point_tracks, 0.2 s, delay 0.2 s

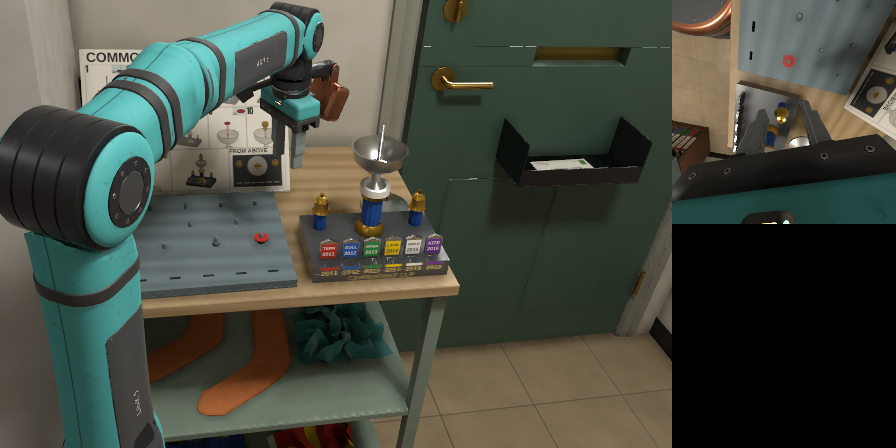R -86 -123 1233, -8 82 56, -63 -48 61, 43. Camera 1590, 8 -82 -57
0: (289.2, 91.3, 1.165)
1: (297.0, 161.6, 1.214)
2: (276.2, 146.7, 1.252)

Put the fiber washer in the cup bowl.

0: (264.4, 157.7, 1.229)
1: (274.8, 220.1, 1.283)
2: (250.9, 207.4, 1.311)
